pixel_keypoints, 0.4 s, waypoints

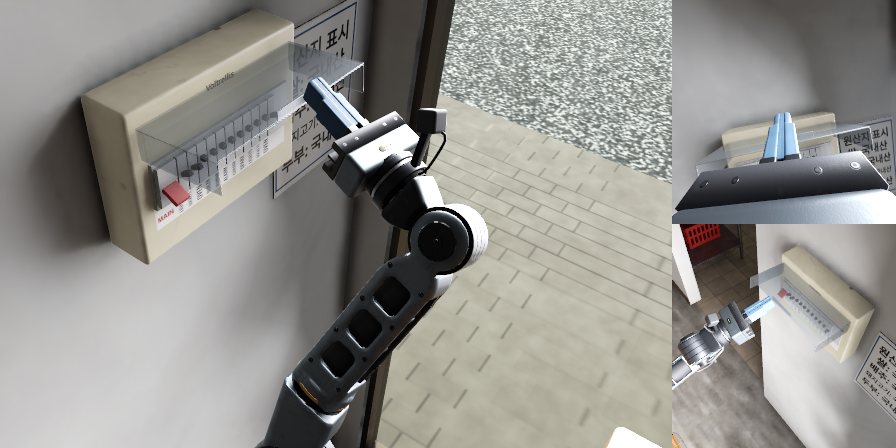R -21 -148 795, -63 -73 26, 73 -43 54, 0. Camera 2133, 6 -75 -66

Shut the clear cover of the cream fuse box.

R529397532458294531471285530
